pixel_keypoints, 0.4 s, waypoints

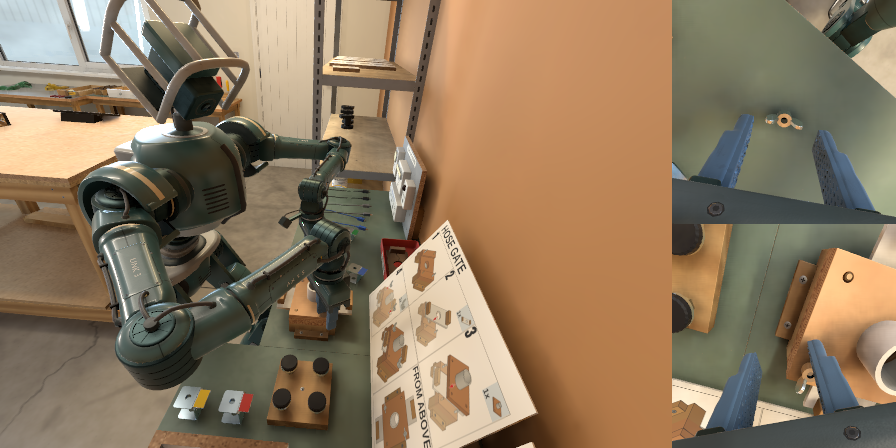R -22 204 670, -5 85 53, -46 -49 74, 39. L -77 87 922, -6 85 52, -36 -51 78, 50. Base. Camera 606, 6 -85 -53

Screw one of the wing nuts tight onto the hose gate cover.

R498565533502641528489610533 L475491500 B500500500
